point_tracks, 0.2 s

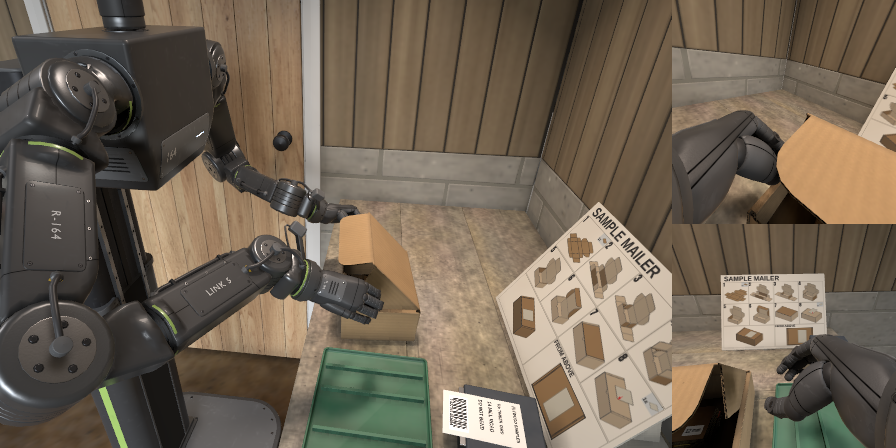R 46 128 726, 37 37 85, 88 15 -45, 30, tips 13 18 105, 18 61 106, 3 61 105, -11 61 102, -23 63 92. L 68 27 995, 65 76 -7, -59 44 -68, 2, tips 16 -31 105, 17 -48 107, 4 -44 105, -11 -41 101, -23 -40 92. Base. Camera 1440, 2 -88 -48
0: (336.0, 278.5, 0.624)
1: (348.6, 293.0, 0.738)
2: (374.7, 299.5, 0.715)
3: (0.013, 0.018, 0.105)
4: (0.018, 0.061, 0.106)
5: (0.003, 0.061, 0.105)
6: (-0.011, 0.061, 0.102)
7: (-0.023, 0.063, 0.092)
10: (330.8, 196.4, 1.004)
11: (360.7, 236.3, 0.988)
12: (365.8, 232.1, 1.003)
13: (0.016, -0.031, 0.105)
14: (0.017, -0.048, 0.107)
15: (0.004, -0.044, 0.105)
16: (-0.011, -0.041, 0.101)
17: (-0.023, -0.040, 0.092)
base: (0.000, 0.000, 0.000)

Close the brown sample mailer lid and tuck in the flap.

0: (359.9, 248.4, 0.614)
1: (351.5, 277.1, 0.723)
2: (380.7, 277.9, 0.714)
4: (0.018, 0.061, 0.105)
7: (-0.023, 0.062, 0.092)
10: (330.9, 196.5, 1.005)
11: (360.9, 236.3, 0.989)
12: (365.6, 232.4, 1.002)
13: (0.016, -0.038, 0.103)
14: (0.017, -0.039, 0.105)
15: (0.004, -0.044, 0.104)
